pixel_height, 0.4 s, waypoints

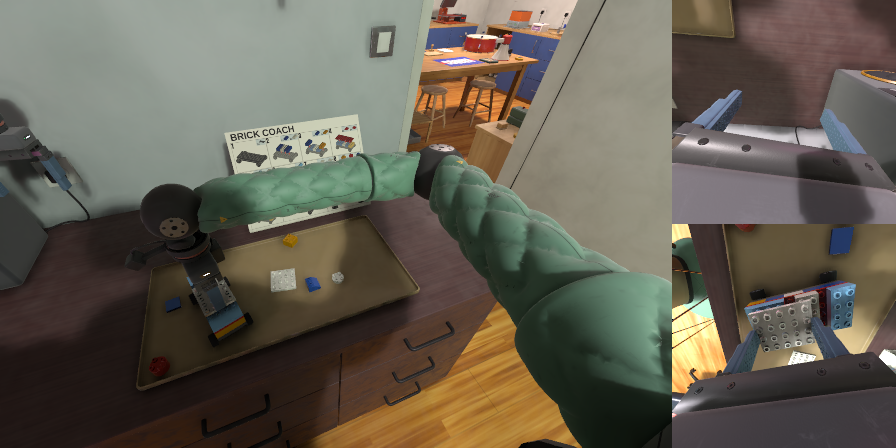R -254 489 343, 0 100 0, -62 0 78, 72. L -651 346 505, 0 100 0, -98 0 -21, 110. Camera 607, 0 66 75, 100 -1 0

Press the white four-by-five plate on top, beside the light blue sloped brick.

R211292111500500500490 L032186262
